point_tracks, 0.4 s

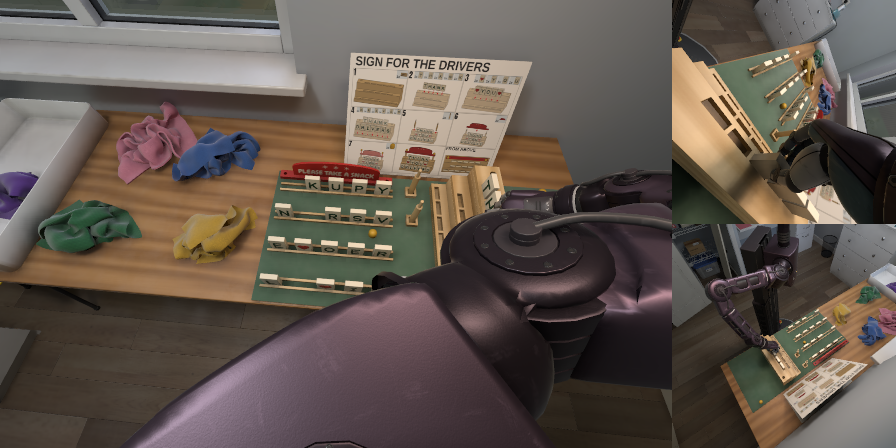R 345 -8 554, 15 10 98, -99 -3 16, 8, tips 13 31 105, 19 52 104, 3 52 104, -8 34 55, -18 33 50. Base. Head -32 64. Camera 656, 0 -44 -90
0: (535.6, 211.0, 0.436)
1: (509.1, 219.6, 0.552)
2: (494.3, 219.2, 0.556)
3: (0.013, 0.031, 0.105)
4: (0.019, 0.052, 0.104)
5: (0.003, 0.052, 0.104)
6: (-0.008, 0.034, 0.055)
7: (-0.018, 0.033, 0.050)
base: (0.000, 0.000, 0.000)
head: (-0.559, 1.116)

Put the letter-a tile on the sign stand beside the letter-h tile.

0: (538.1, 211.0, 0.438)
1: (506.9, 220.0, 0.556)
2: (496.7, 219.6, 0.558)
3: (0.014, 0.038, 0.102)
4: (0.018, 0.049, 0.103)
5: (0.003, 0.049, 0.103)
7: (-0.017, 0.033, 0.049)
